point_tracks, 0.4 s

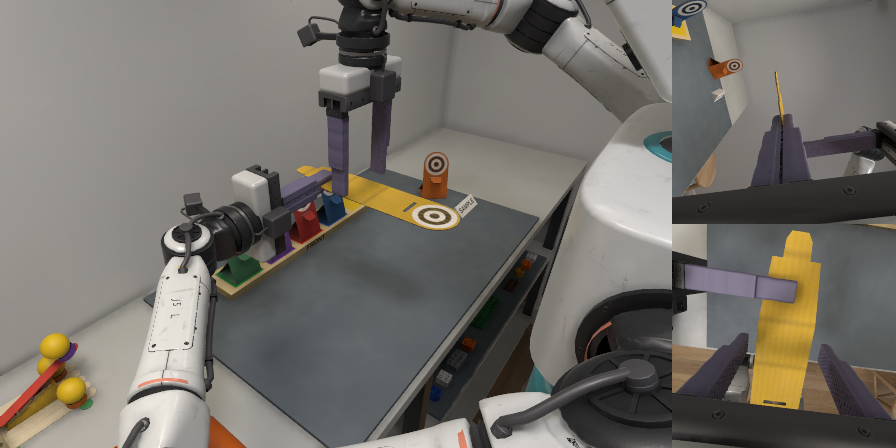R 37 -75 658, 1 84 54, 64 -42 65, 86. L -18 -73 702, 64 -43 64, -1 -84 -54, 0. Base. Camera 1412, -1 -84 -53
0: (360.7, 96.0, 0.594)
1: (337.2, 186.9, 0.624)
2: (378.7, 163.1, 0.692)
10: (270.0, 207.9, 0.624)
11: (323.6, 172.8, 0.696)
12: (323.9, 183.9, 0.707)
base: (0.000, 0.000, 0.000)

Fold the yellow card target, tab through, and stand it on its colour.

0: (339.5, 60.5, 0.590)
1: (325.9, 149.3, 0.633)
2: (353.1, 136.5, 0.675)
10: (269.8, 207.6, 0.624)
11: (325.5, 174.1, 0.694)
12: (322.0, 182.8, 0.708)
